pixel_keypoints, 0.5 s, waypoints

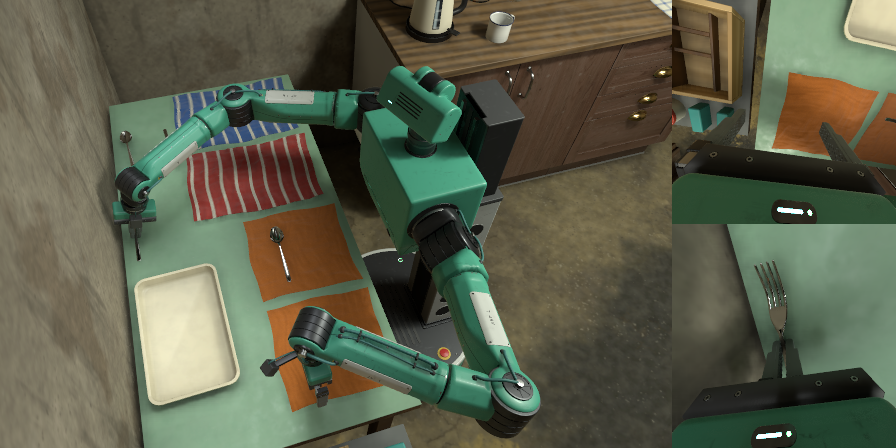R -582 27 1617, -24 63 74, 92 -9 38, 7. L -48 319 1176, -2 60 80, -31 -77 56, 110. Base. Camera 2139, 2 -60 -80

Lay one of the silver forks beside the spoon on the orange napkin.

R302464487299506489306504487 L476689500468683500486767500 B500500500
